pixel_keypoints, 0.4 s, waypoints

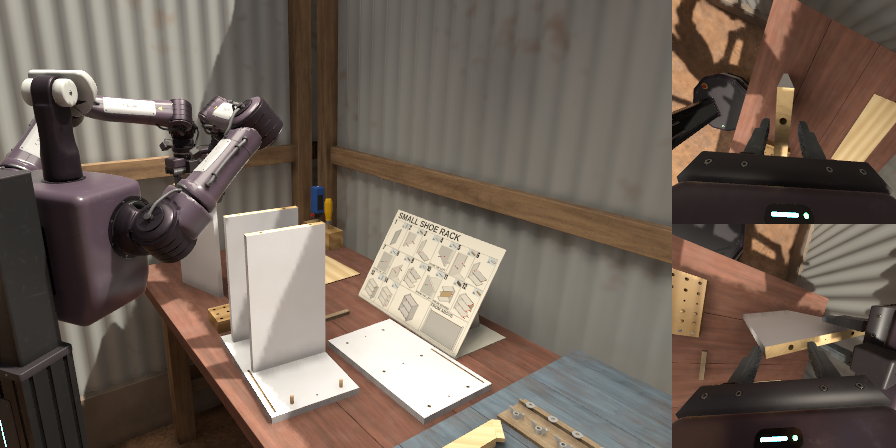R -376 -95 1489, -34 80 50, -75 -55 36, 66. L -462 -91 1553, -1 95 31, 62 -24 75, 40. Base. Camera 711, 1 -95 -31

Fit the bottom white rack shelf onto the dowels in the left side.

R383401501383463501366443499 L350416507355470498350473517
